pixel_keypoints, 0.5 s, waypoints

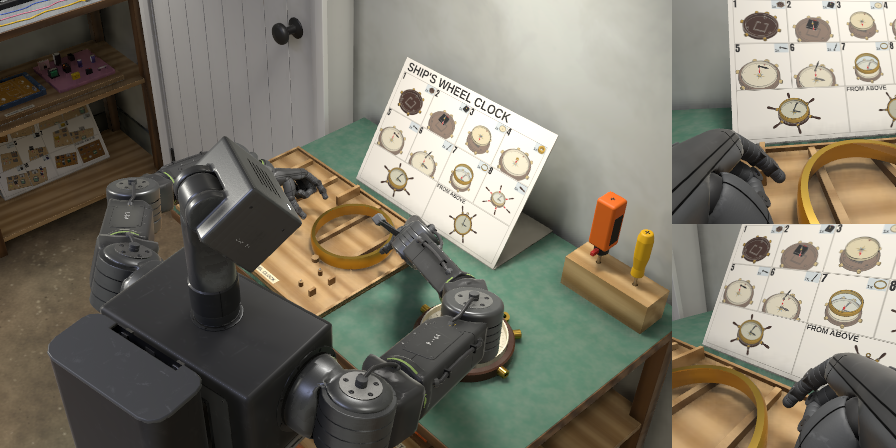R 118 31 1853, -44 33 83, 61 -57 55, 40, tips 13 3 104, 12 75 105, 5 37 62, -8 34 56, -18 33 50. L -48 -41 1955, 57 79 20, -61 57 -55, 41, tips 13 -3 104, 13 -76 105, 5 -37 63, -8 -33 56, -18 -33 50. Base. Camera 2054, -1 -78 -63

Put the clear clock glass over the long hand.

R583507515544548515559525513t500500500i500500500m500500500r500500500l500500500 L450422507474500507489479506t500500500i500500500m500500500r500500500l500500500 B500500500
